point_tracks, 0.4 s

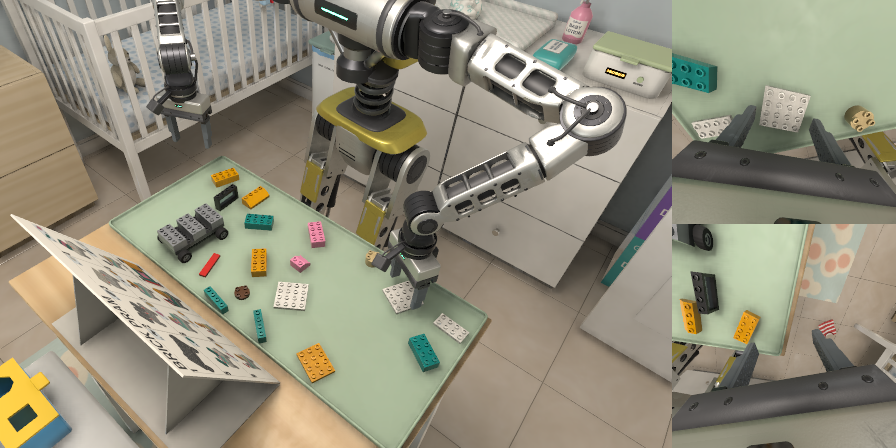R -357 -210 1136, -5 70 71, -96 -22 15, 76. L 142 128 934, -4 70 71, -38 -67 64, 76. Base. Camera 787, 4 -70 -71
0: (181.7, 94.5, 1.051)
1: (208.7, 141.9, 1.129)
2: (173.3, 134.6, 1.143)
10: (414.2, 246.6, 0.849)
11: (393.7, 268.9, 0.965)
12: (416.3, 304.3, 0.903)
base: (0.000, 0.000, 0.000)

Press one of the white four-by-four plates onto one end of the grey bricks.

0: (181.6, 94.6, 1.050)
1: (208.7, 142.0, 1.128)
2: (173.4, 134.7, 1.143)
10: (411.8, 254.9, 0.861)
11: (391.8, 276.0, 0.977)
12: (414.0, 311.4, 0.916)
